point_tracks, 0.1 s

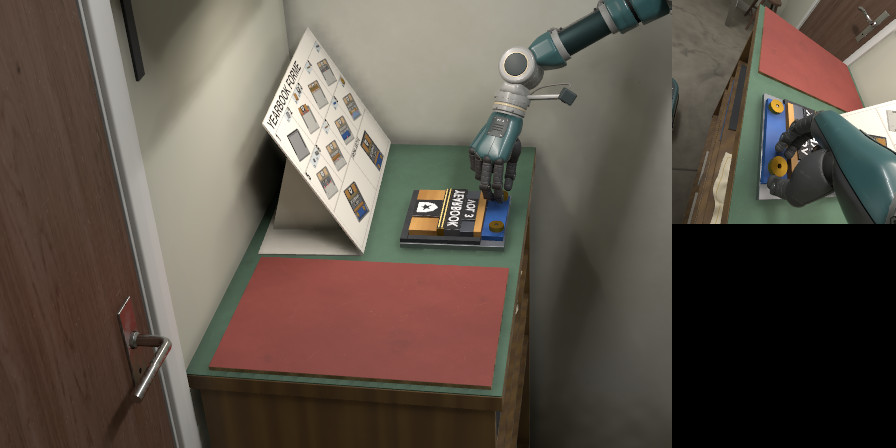R 304 -62 2048, 9 84 53, -57 48 -67, 29, tips 15 25 124, 23 69 125, 6 69 125, -10 40 66, -21 39 59. Base. Camera 1096, -9 -85 -52
0: (500.6, 130.7, 1.984)
1: (507.5, 182.7, 2.064)
2: (494.8, 195.0, 2.032)
3: (0.015, 0.025, 0.124)
4: (0.023, 0.069, 0.125)
5: (0.006, 0.069, 0.125)
6: (-0.010, 0.040, 0.066)
7: (-0.021, 0.039, 0.059)
base: (0.000, 0.000, 0.000)

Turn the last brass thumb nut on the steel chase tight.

0: (500.3, 130.9, 1.985)
1: (500.8, 182.4, 2.069)
2: (500.8, 196.1, 2.028)
4: (0.024, 0.069, 0.125)
5: (0.006, 0.068, 0.125)
